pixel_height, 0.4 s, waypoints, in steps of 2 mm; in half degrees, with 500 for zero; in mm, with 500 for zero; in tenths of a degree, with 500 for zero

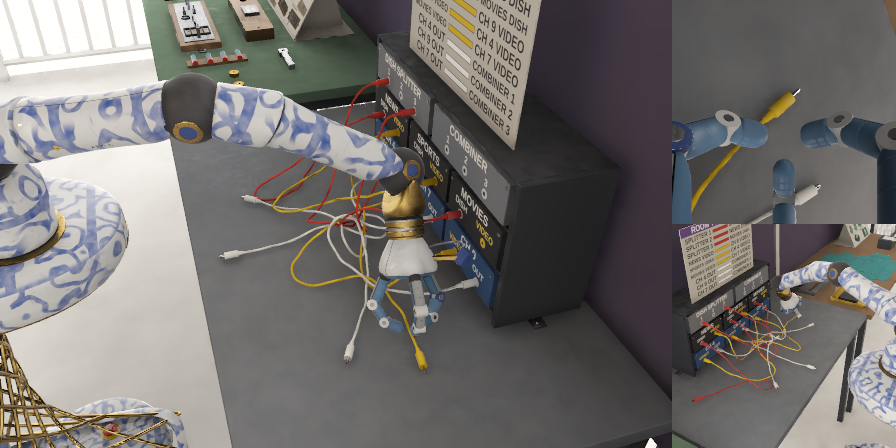R 115 764 726, 8 84 -54, -78 -29 -55, 29, tips 0 -22 133, 19 11 133, -20 11 133. Base. Camera 1628, 0 60 80, 100 1 0

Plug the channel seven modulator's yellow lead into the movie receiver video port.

R420359415500497500500t500500500i500500500m500500500
